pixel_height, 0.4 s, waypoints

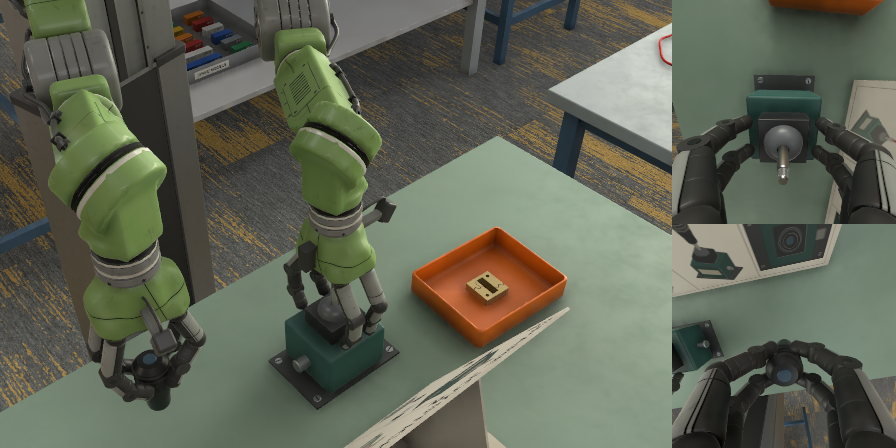R -186 667 537, 0 100 0, -85 0 -52, 12, tips 19 -14 145, 18 15 145, -18 14 145, -18 -13 145. L 1 742 689, 0 100 0, 65 0 -76, 69, tips 19 42 146, 18 -43 146, -18 -43 146, -18 42 146. Base. Camera 827, 0 65 76, 100 0 0

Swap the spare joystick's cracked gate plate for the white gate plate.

R152370161500500500488t498520490i508470484m508472485r508527486 L334301105500500500501t500501500i500500500m500499500r500501500 B500500500
